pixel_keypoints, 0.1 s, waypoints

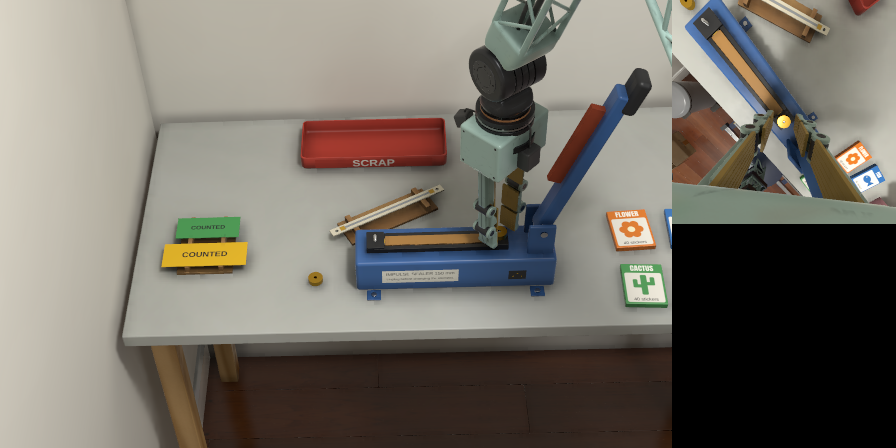R 274 1 1879, 7 69 72, 71 -54 44, 42. Base. Camera 1486, -5 -69 -72

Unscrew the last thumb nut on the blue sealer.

R664422500660510501662487499 B500500500
